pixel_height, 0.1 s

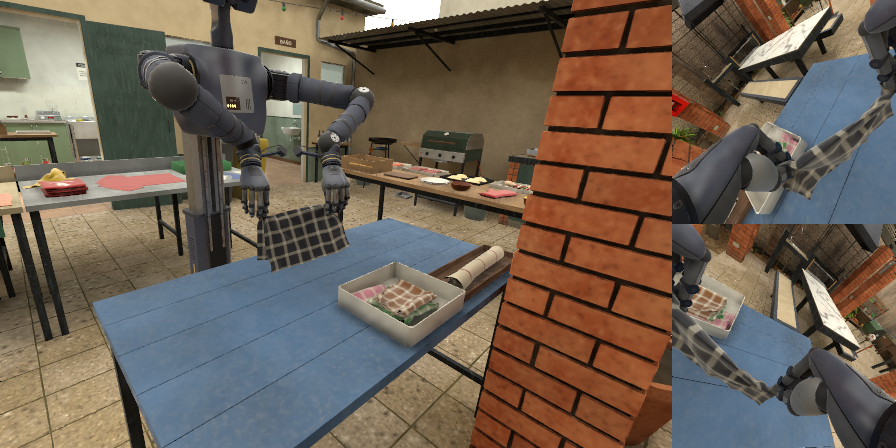R -200 294 932, 2 100 -5, 40 -5 -91, 0, tips 15 47 123, 22 52 126, 5 46 124, -13 47 121, -28 49 109. L -6 295 995, 1 100 -5, -22 5 97, 0, tips 16 -42 125, 23 -54 127, 5 -49 124, -13 -47 122, -28 -49 109. Base. Camera 529, 1 32 95, 100 -4 0

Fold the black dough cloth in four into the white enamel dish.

R257213228501502500501t506534479i497475487m499491494r500500500l500500500 L324210227501502500501t505459475i495527486m500509495r500500500l500499500 B500500500
